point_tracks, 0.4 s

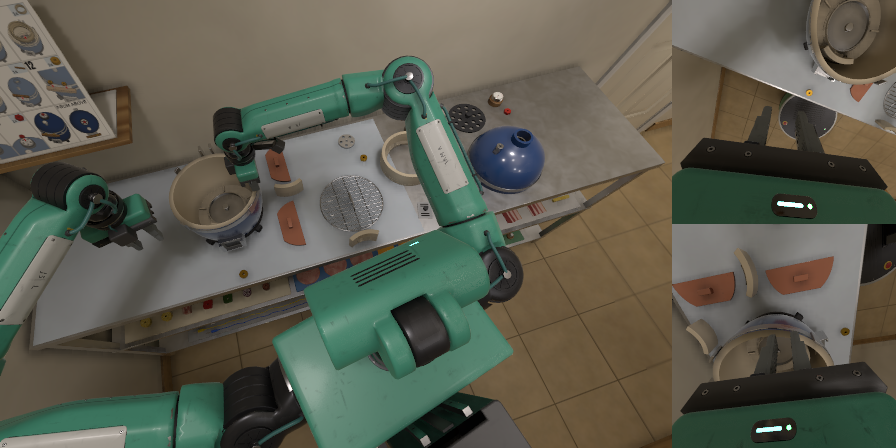R -223 -112 855, 0 42 91, 30 87 -40, 19. L -404 33 672, 1 42 91, 87 -45 19, 34. Base. Camera 940, -1 -41 -91
0: (241.3, 154.6, 0.746)
1: (251.6, 175.9, 0.863)
2: (254.4, 187.6, 0.848)
10: (109.0, 213.8, 0.563)
11: (159.0, 232.8, 0.678)
12: (133.9, 244.4, 0.667)
base: (0.000, 0.000, 0.000)

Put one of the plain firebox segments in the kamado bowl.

0: (278.0, 134.1, 0.771)
1: (283.5, 157.6, 0.887)
2: (287.0, 168.5, 0.872)
10: (141.7, 197.0, 0.596)
11: (183.0, 216.1, 0.713)
12: (161.2, 230.4, 0.698)
